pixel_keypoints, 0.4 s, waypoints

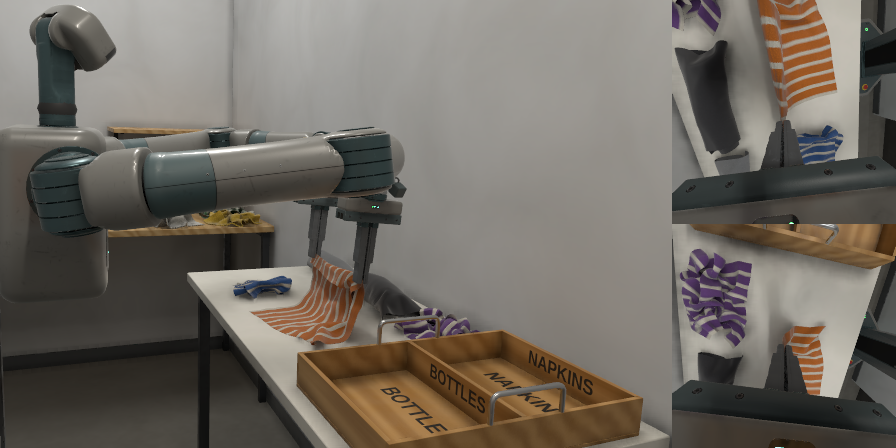R 51 111 1340, -13 98 12, -91 -7 -41, 2. L -52 70 1575, -12 99 12, -91 -6 -41, 2. Base. Camera 445, 4 -99 -16

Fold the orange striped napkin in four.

R555514522547597517541595519 L505487518493557517498557515 B500500500
